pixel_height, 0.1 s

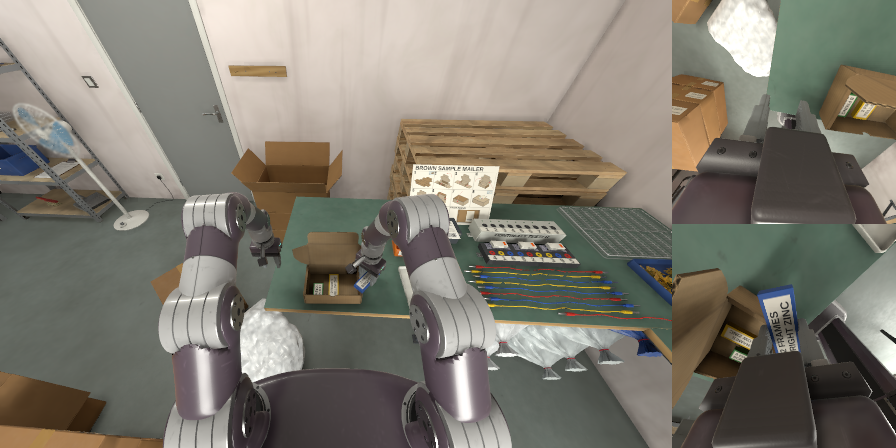R 118 720 449, 1 100 -1, 73 -1 -68, 39. L -239 694 493, 0 100 1, 100 0 -1, 40. Base. Camera 838, 0 70 71, 100 0 0

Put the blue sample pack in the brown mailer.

R357275115499451501497 L271262144 B500500500
